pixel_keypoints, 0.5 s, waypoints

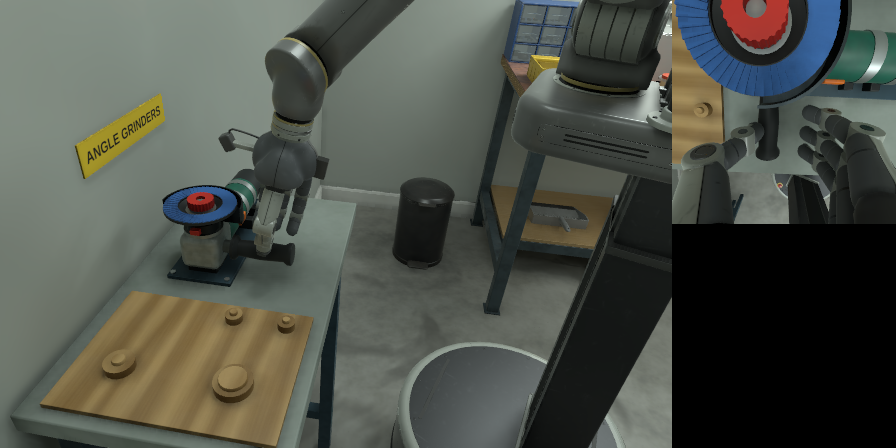R -108 9 789, -23 81 54, 16 -52 84, 48, tips 0 -40 177, 30 32 178, 0 32 178, -30 32 178. Camera 512, 4 -84 -53

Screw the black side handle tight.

R437439455425543486435506472t500506499i500500500m500500500r500500500
